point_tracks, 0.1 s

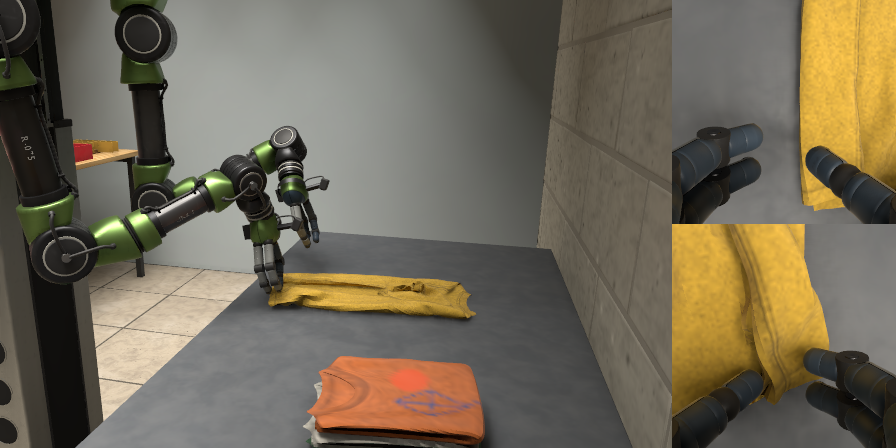R -126 124 1182, 19 98 1, -20 5 -98, 25, tips 0 -21 146, 12 20 147, -12 20 146. L -64 35 1328, 28 95 10, -18 16 -97, 26, tips 0 22 145, 12 -21 147, -12 -21 147. Base. Camera 1268, 1 -97 -26
0: (263.6, 226.2, 1.180)
1: (277.9, 281.0, 1.203)
2: (271.5, 284.3, 1.160)
3: (0.000, -0.021, 0.146)
4: (0.012, 0.020, 0.147)
5: (-0.012, 0.020, 0.146)
10: (292.8, 189.0, 1.316)
11: (305.3, 239.9, 1.306)
12: (309.8, 236.3, 1.350)
13: (0.000, 0.022, 0.145)
14: (0.012, -0.021, 0.147)
15: (-0.012, -0.021, 0.147)
base: (0.000, 0.000, 0.000)

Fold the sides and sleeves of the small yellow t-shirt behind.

0: (263.5, 216.8, 1.175)
1: (278.9, 271.5, 1.202)
2: (271.8, 275.2, 1.154)
3: (0.000, -0.023, 0.146)
4: (0.012, 0.023, 0.147)
5: (-0.012, 0.022, 0.146)
14: (0.012, -0.020, 0.146)
15: (-0.012, -0.020, 0.147)
